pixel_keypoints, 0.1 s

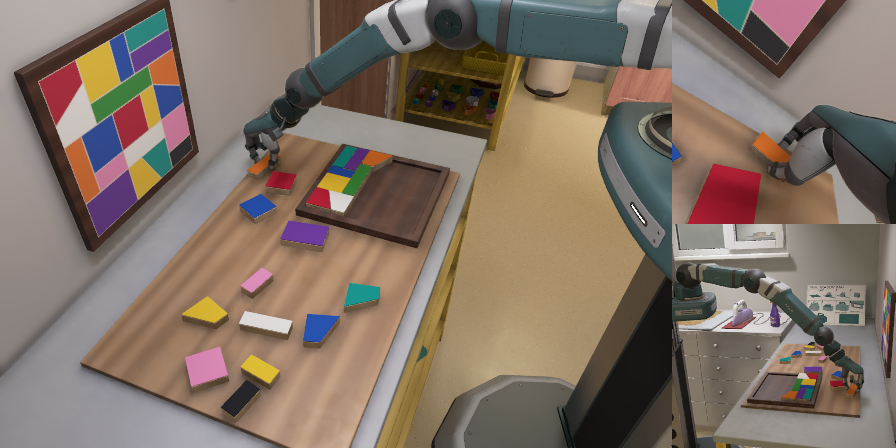R -161 -139 1230, 0 75 66, -82 -38 43, 13, tips 15 27 124, 16 65 125, 7 45 65. Base. Camera 746, 0 -75 -66

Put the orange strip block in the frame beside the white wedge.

R427332507431408503425402500t501506499i501494499m500500500 B500500500
